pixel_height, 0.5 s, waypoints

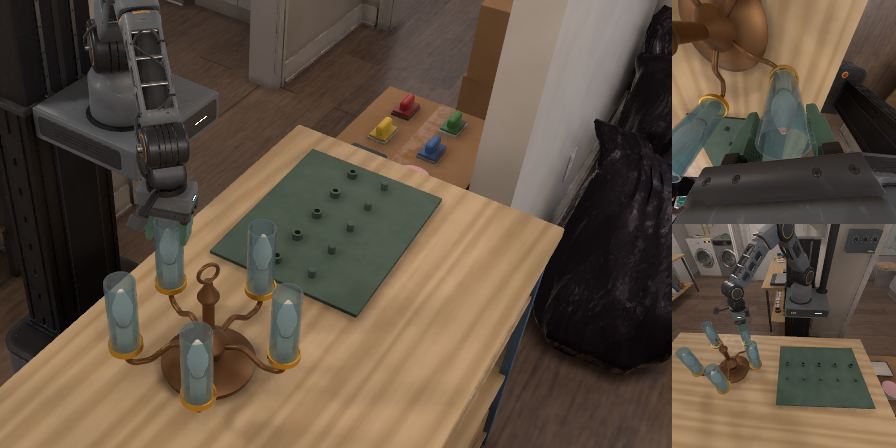R -209 1043 1189, 0 100 0, -98 0 18, 52. Base. Camera 1259, 6 64 76, 100 -9 0

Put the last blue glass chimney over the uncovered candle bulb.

R168230216500500500518 B500500500
